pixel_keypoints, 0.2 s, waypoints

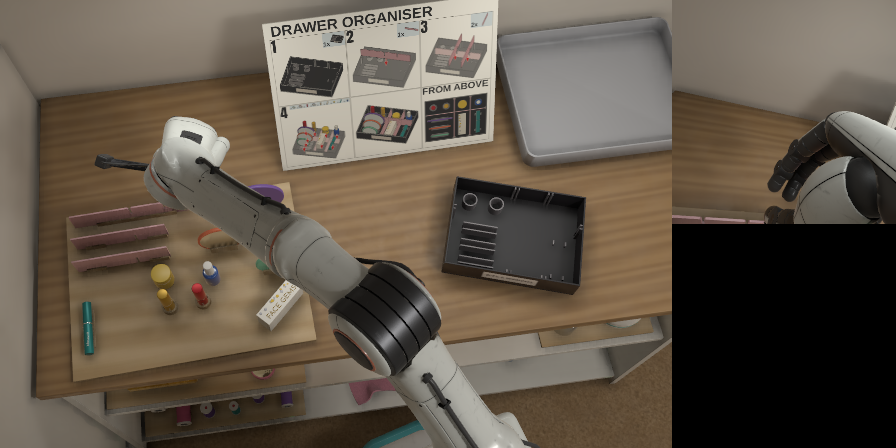R -291 -83 1421, -28 43 86, 16 -86 48, 15, tips 22 48 176, 34 84 178, 9 84 177, -14 57 92, -30 56 83. Base. Camera 1391, -1 -41 -91

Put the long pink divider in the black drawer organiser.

R318389508314455507315425508t500501500i500502500m500500500r500500501l500500501 B500500500
